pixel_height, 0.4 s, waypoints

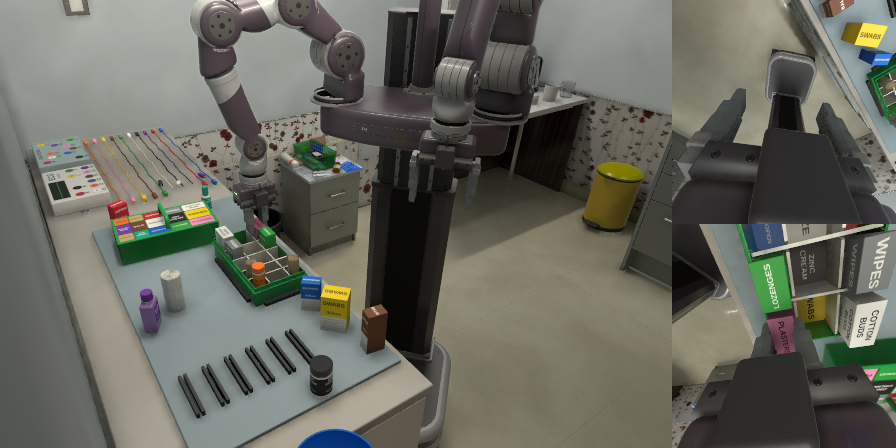R -191 637 1071, 0 100 0, -83 0 -55, 27. L 207 419 824, 0 100 0, -96 0 28, 94. Base. Camera 718, 1 50 86, 100 -2 0

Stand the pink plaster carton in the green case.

R256226080500499500509 L439197299 B500500500
